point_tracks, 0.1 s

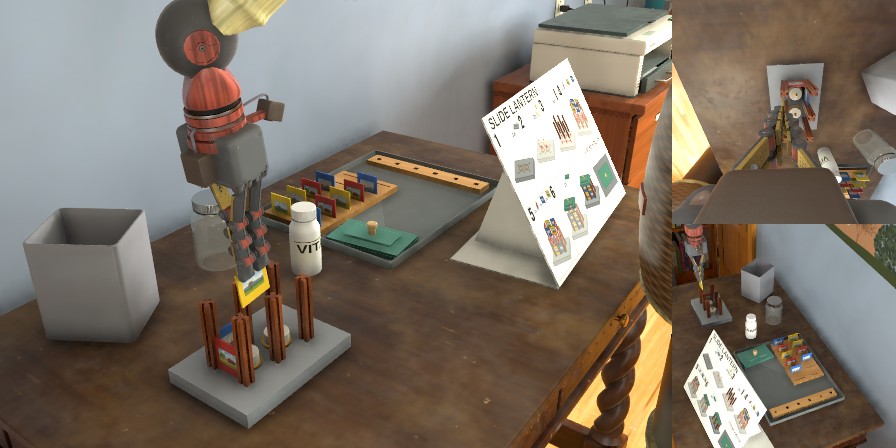R -108 43 872, 12 84 53, -78 -25 57, 2. Base. Camera 629, -3 -89 -45
0: (226.9, 172.0, 0.808)
1: (252.8, 261.0, 0.866)
2: (240.0, 256.0, 0.878)
base: (0.000, 0.000, 0.000)

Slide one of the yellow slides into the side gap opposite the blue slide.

0: (227.6, 175.5, 0.812)
1: (252.3, 263.9, 0.870)
2: (240.7, 259.3, 0.881)
